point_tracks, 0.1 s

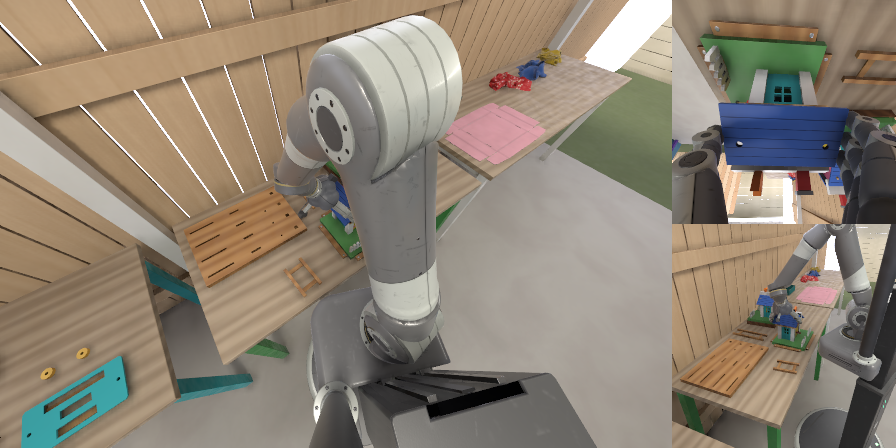R 14 -79 804, 45 13 88, -59 -70 41, 152, tips 0 -91 176, 30 86 178, 0 87 178, -30 86 178. Base. Camera 813, 0 -54 -84
0: (322.3, 192.4, 0.698)
1: (354.0, 217.4, 0.769)
2: (325.2, 185.8, 0.839)
3: (0.000, -0.091, 0.176)
4: (0.030, 0.086, 0.178)
5: (0.000, 0.087, 0.178)
6: (-0.030, 0.086, 0.178)
base: (0.000, 0.000, 0.000)

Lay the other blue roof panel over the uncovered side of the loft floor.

0: (322.8, 192.6, 0.701)
1: (353.1, 216.1, 0.775)
2: (326.5, 187.1, 0.839)
3: (0.000, -0.084, 0.178)
4: (0.030, 0.083, 0.180)
5: (0.000, 0.084, 0.179)
6: (-0.030, 0.083, 0.180)
base: (0.000, 0.000, 0.001)
